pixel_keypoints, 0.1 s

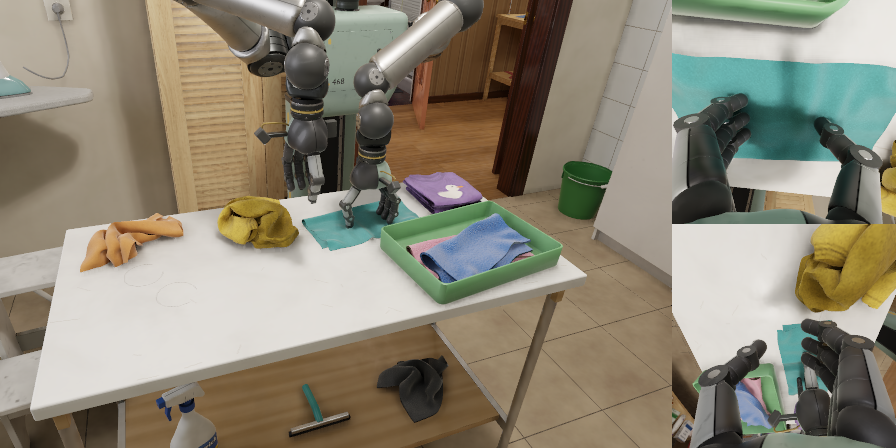R -57 -71 945, -3 86 52, -40 -48 78, 40, tips 0 -30 145, 23 28 147, 0 28 147, -23 28 147. L 72 -15 1112, -4 85 52, -89 21 -41, 75, tips 0 45 145, 23 -48 147, 0 -48 147, -23 -48 146. Base. Camera 1374, 3 -86 -51

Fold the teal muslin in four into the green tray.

R470358500475454502465436498t500500500i500500500m500500500r500500500 L535420502511496500549483503t500504500i500497500m500498500r500499500 B500500500
